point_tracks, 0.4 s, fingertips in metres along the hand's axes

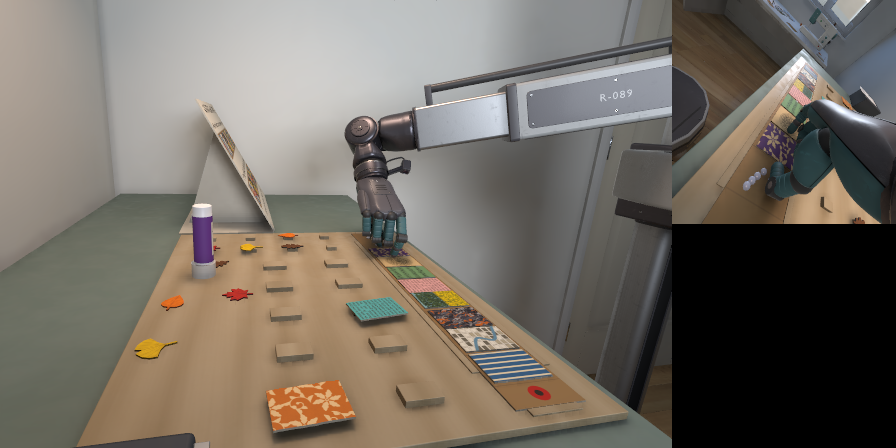R 92 52 713, -4 97 23, 26 23 -94, 27, tips 15 16 107, 16 80 107, 7 35 83, -8 31 73, -18 31 65. Base. Camera 1100, 5 -97 -26
0: (389.8, 186.1, 0.686)
1: (380.5, 247.8, 0.735)
2: (390.1, 255.4, 0.691)
3 thumb: (0.015, 0.016, 0.107)
4 index: (0.016, 0.080, 0.107)
5 middle: (0.007, 0.035, 0.083)
6 ring: (-0.008, 0.031, 0.073)
7 little: (-0.018, 0.031, 0.065)
base: (0.000, 0.000, 0.000)

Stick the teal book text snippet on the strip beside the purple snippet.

0: (389.9, 179.3, 0.677)
1: (380.3, 242.0, 0.727)
2: (390.6, 249.7, 0.681)
3 thumb: (0.015, 0.015, 0.108)
4 index: (0.016, 0.081, 0.107)
5 middle: (0.006, 0.037, 0.086)
6 ring: (-0.009, 0.031, 0.076)
7 little: (-0.018, 0.033, 0.068)
